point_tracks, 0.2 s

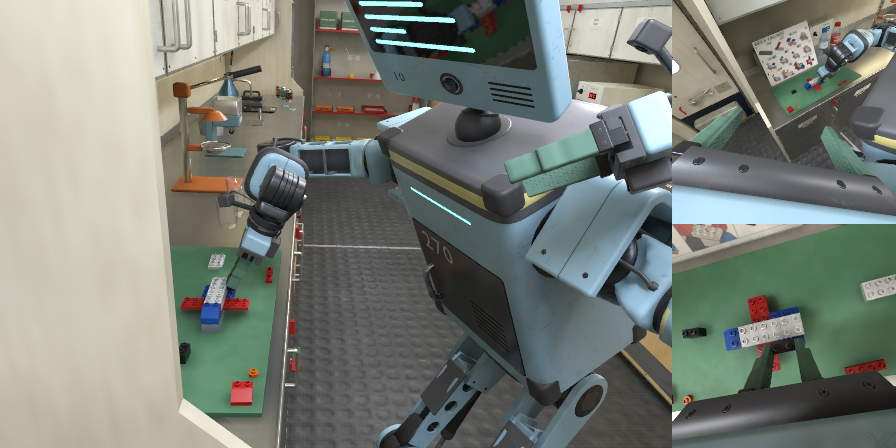R -199 105 951, -49 81 32, -5 -39 92, 30. L 194 -46 483, -84 31 45, 48 5 87, 110. Base. Camera 551, 5 -92 -39
0: (260.7, 227.0, 0.912)
1: (232.3, 282.5, 0.928)
2: (235.9, 269.9, 0.974)
10: (665.3, 129.8, 0.429)
11: (536.0, 184.9, 0.540)
12: (518.7, 167.1, 0.426)
base: (0.000, 0.000, 0.000)

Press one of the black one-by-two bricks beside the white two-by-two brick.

0: (260.8, 232.0, 0.916)
1: (233.5, 283.3, 0.946)
2: (235.0, 278.2, 0.964)
10: (665.4, 129.7, 0.430)
11: (536.1, 184.8, 0.540)
12: (518.8, 166.9, 0.426)
